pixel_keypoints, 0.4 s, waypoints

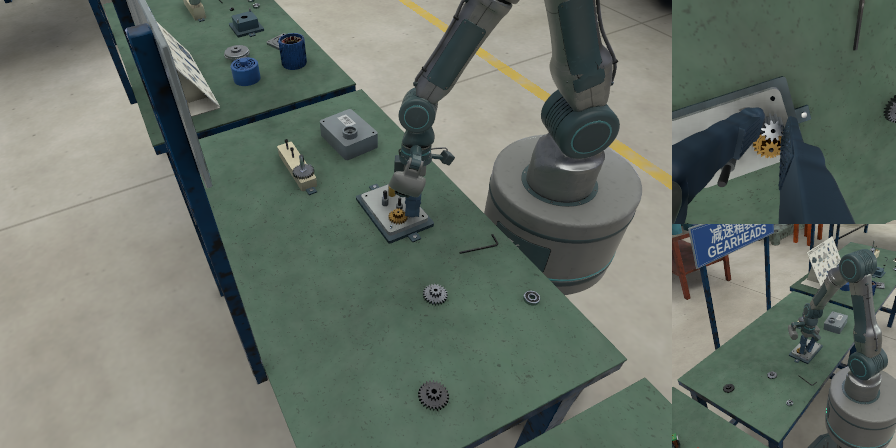R 178 -32 1192, 4 81 58, -15 58 -80, 24. Base. Camera 1717, -6 -70 -72

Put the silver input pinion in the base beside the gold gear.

R578417507575477504575490509 B500500500
